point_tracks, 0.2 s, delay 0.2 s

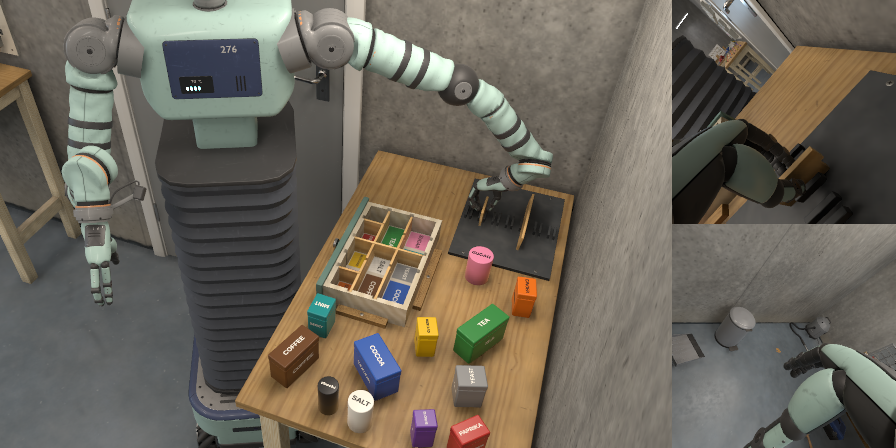R -414 102 1172, -1 74 68, 8 68 -73, 81, tips 13 -10 103, 18 89 104, 3 90 105. L 389 -46 1677, 0 74 67, 93 25 -27, 14, tips 13 -26 105, 17 -52 105, 4 -52 105. Base. Camera 1136, 1 -74 -68
0: (93.7, 231.2, 1.091)
1: (114.6, 259.0, 1.209)
2: (104.9, 299.5, 1.135)
3: (0.013, -0.010, 0.103)
4: (0.018, 0.089, 0.104)
5: (0.003, 0.090, 0.105)
10: (490.6, 169.0, 1.596)
11: (489.2, 206.9, 1.673)
12: (476.5, 203.8, 1.682)
13: (0.013, -0.026, 0.105)
14: (0.017, -0.052, 0.105)
15: (0.004, -0.052, 0.105)
base: (0.000, 0.000, 0.000)

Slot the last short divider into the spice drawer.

0: (93.8, 231.1, 1.091)
1: (114.7, 258.9, 1.209)
2: (105.0, 299.4, 1.135)
10: (490.6, 169.0, 1.596)
11: (486.7, 206.3, 1.674)
12: (479.2, 204.5, 1.680)
13: (0.013, -0.034, 0.105)
14: (0.017, -0.045, 0.105)
15: (0.004, -0.044, 0.106)
